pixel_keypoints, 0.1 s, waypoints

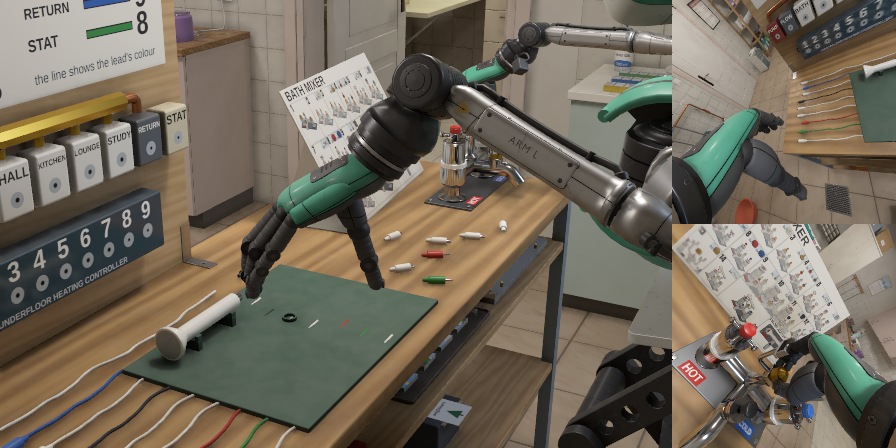R 287 -225 1915, -2 82 58, -97 -16 19, 19, tips 15 30 124, 23 63 125, 7 65 125, -10 40 62, -20 39 56. L -20 53 894, 0 93 37, 100 1 -1, 96, tips 15 12 123, 21 -106 124, 4 -106 125, -13 -107 122, -28 -104 102. Base. Camera 648, 0 -93 -36

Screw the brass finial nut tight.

R635263500638341499629338501t501512496i499495499m499493497r500500497l500500499 L479406500 B500499500
